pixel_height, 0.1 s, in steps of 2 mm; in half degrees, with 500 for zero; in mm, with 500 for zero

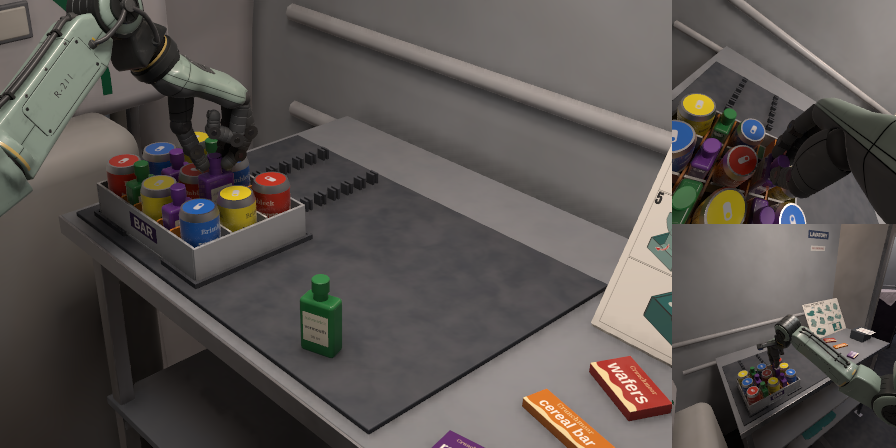R -170 558 1188, 1 100 2, 88 -2 47, 12, tips 20 41 148, 31 71 150, 9 72 150, -14 52 67. Camera 1556, 0 49 87, 100 1 0

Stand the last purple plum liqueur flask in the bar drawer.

R213168490500500500488t502512496i499493498m499494498r500500500
